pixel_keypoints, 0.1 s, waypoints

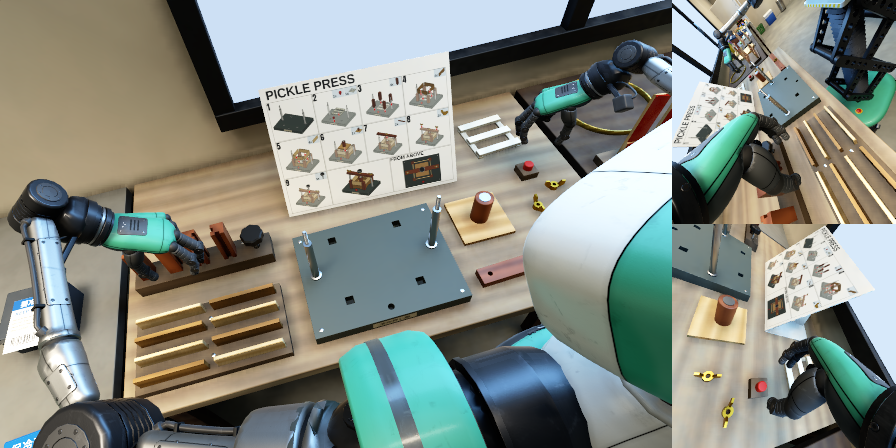R 456 -191 928, 10 59 80, -96 -16 23, 55, tips 15 11 124, 24 79 126, 6 82 125, -10 40 66, -21 39 60. L -278 79 716, 9 58 81, -97 24 -7, 55, tips 15 -11 124, 24 -80 126, 6 -82 125, -10 -40 66, -22 -39 59. Base. Camera 796, -10 -58 -81

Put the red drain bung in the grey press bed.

R716320526713385526685381522t500508500i500493500m500492500r500500500l500500500 L306507500319574500356560499t500493500i500504500m500504500r500500500l500500500 B499500500
